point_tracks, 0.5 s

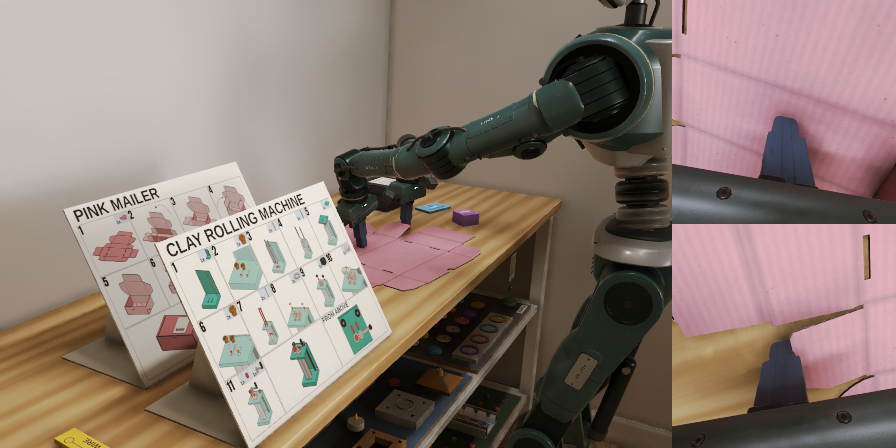R 184 4 1868, -2 95 30, -63 22 -75, 0. L 63 44 1731, 14 87 48, -58 46 -67, 0. Base. Camera 570, 2 -95 -30
0: (407.0, 180.2, 1.832)
1: (406.8, 223.6, 1.875)
2: (402.6, 225.3, 1.860)
10: (354.3, 197.7, 1.674)
11: (358.4, 243.0, 1.725)
12: (362.9, 239.1, 1.738)
base: (0.000, 0.000, 0.000)

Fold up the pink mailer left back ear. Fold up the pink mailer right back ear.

0: (400.0, 167.5, 1.794)
1: (398.4, 212.6, 1.833)
2: (394.1, 213.8, 1.818)
10: (354.7, 199.1, 1.675)
11: (359.0, 244.3, 1.725)
12: (363.5, 240.4, 1.739)
